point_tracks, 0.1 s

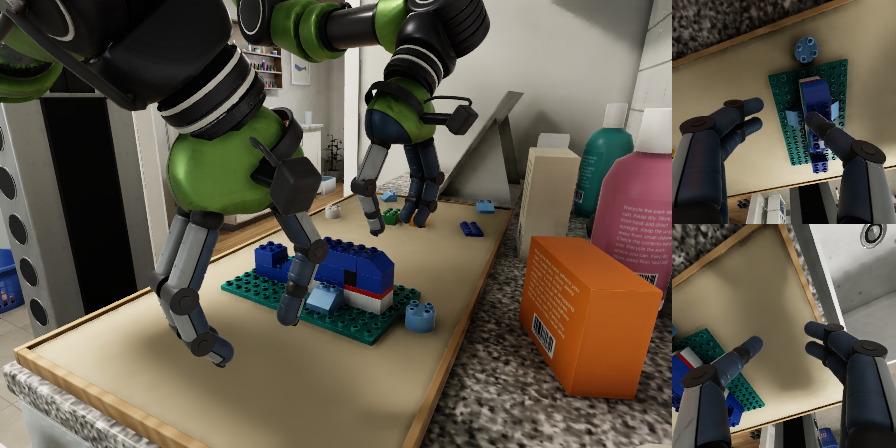R -61 71 293, 0 95 30, -77 19 -61, 43, tips 0 -31 145, 12 29 147, -12 30 146. L 71 -9 471, 0 95 30, -77 19 -61, 43, tips 0 31 145, 12 -29 146, -12 -30 146. Base. Camera 251, 0 -95 -30
0: (239.3, 155.6, 0.257)
1: (287.6, 306.2, 0.312)
2: (209.6, 335.9, 0.273)
3: (0.000, -0.031, 0.145)
4: (0.012, 0.029, 0.147)
5: (-0.012, 0.030, 0.146)
10: (400.6, 110.1, 0.435)
11: (376.1, 220.7, 0.451)
12: (412.8, 211.2, 0.490)
13: (0.000, 0.031, 0.145)
14: (0.012, -0.029, 0.146)
15: (-0.012, -0.030, 0.146)
base: (0.000, 0.000, 0.000)

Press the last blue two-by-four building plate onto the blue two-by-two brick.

0: (239.3, 155.6, 0.257)
1: (287.7, 306.3, 0.312)
2: (209.5, 335.9, 0.273)
4: (0.012, 0.030, 0.147)
10: (400.5, 110.1, 0.435)
11: (366.4, 223.3, 0.442)
12: (420.7, 209.1, 0.499)
13: (0.000, 0.050, 0.148)
14: (0.012, -0.050, 0.149)
15: (-0.012, -0.048, 0.149)
